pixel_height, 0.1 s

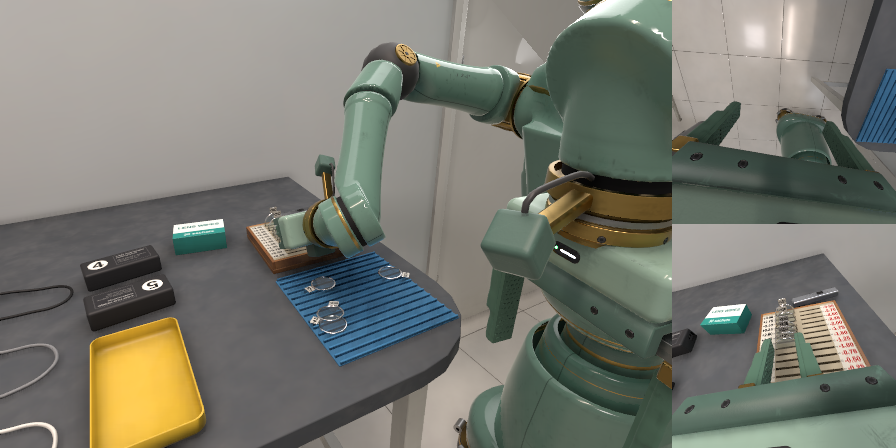R -76 300 632, -46 42 79, 86 0 50, 28. L 156 222 218, 0 100 0, -33 0 94, 110. Camera 358, 0 42 91, 100 1 0

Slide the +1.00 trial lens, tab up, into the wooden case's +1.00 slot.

R296225070482475486500 L558377136500500500500
